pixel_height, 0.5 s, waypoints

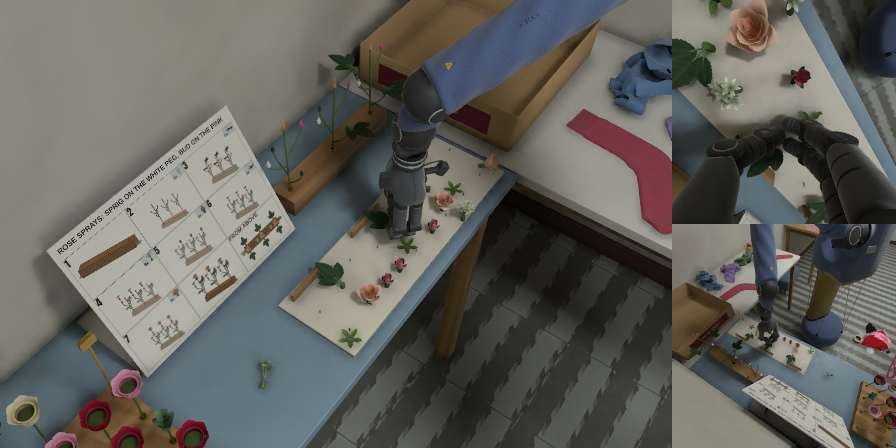R 120 1140 901, -5 100 -3, 24 -2 -97, 0, tips 0 -9 176, 15 7 177, -15 10 179. Base. Camera 1183, 0 78 62, 100 0 0

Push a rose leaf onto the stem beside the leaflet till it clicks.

R388221042500500500501t500502500i500500500m500497499 B500500500
